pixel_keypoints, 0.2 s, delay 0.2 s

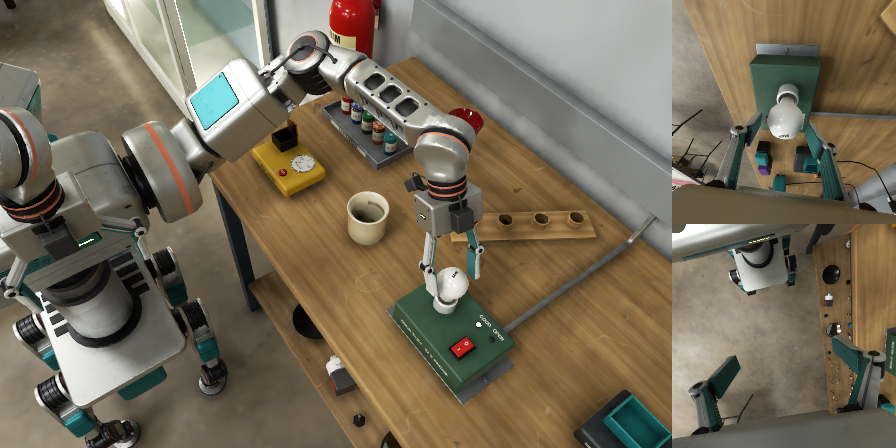R -350 80 750, 0 60 80, 83 -45 34, 144. L 214 97 952, 17 84 51, 91 -33 24, 75. Camera 994, 0 -60 -80

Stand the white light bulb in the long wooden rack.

R223509500 L610498505631570502597591508
